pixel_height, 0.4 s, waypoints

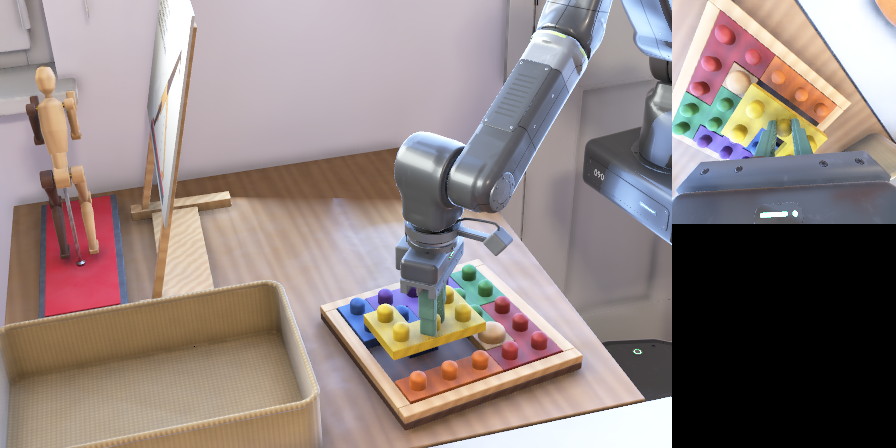R 91 775 1044, 0 100 0, -41 0 -91, 21. Camera 863, -2 51 86, 100 5 0

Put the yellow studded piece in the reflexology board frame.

R432331068500500500479
